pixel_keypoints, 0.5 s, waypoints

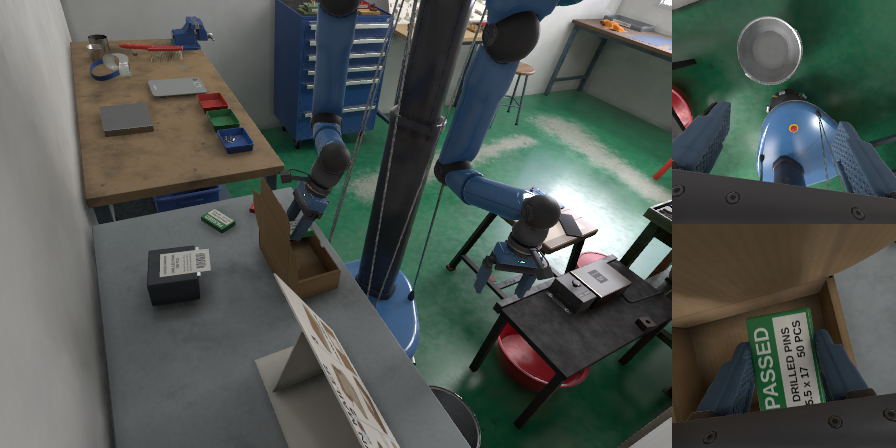R -114 10 1080, -50 75 42, -38 -63 67, 56. L 394 156 985, -15 80 57, -99 -13 -8, 94. Base. Camera 1621, 11 -76 -64

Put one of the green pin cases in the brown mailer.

R480467477464535479454511472 L682538500 B500500500
